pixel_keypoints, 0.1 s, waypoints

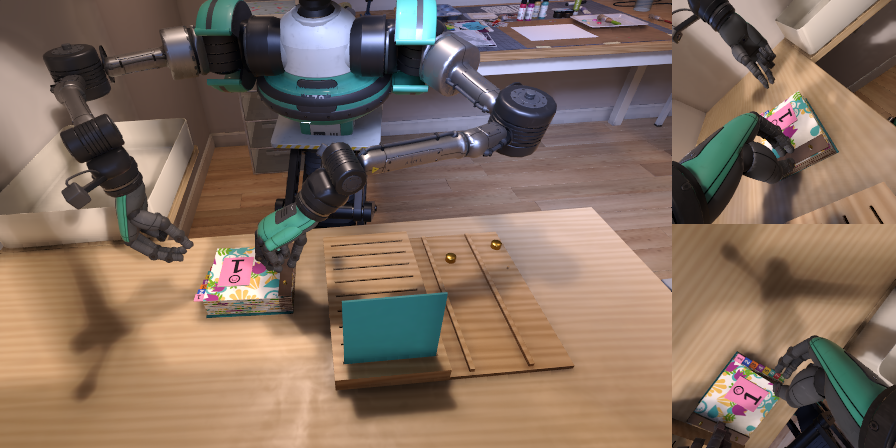R -272 42 711, 76 48 43, -65 60 46, 12, tips 15 33 124, 24 60 125, 6 60 125, -10 40 66, -21 39 60. L -93 67 722, 0 78 63, 99 -7 8, 6, tips 15 -34 124, 23 -53 125, 6 -57 126, -10 -42 56, -22 -42 51. Base. Camera 570, -3 -77 -64

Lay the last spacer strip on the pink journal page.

R278485501351526499341544503t499500499i500500500m500500500r500500500l500500500 L440477503452556502441558503t502487496i499504499m500507496r500500500l500500500 B500500500
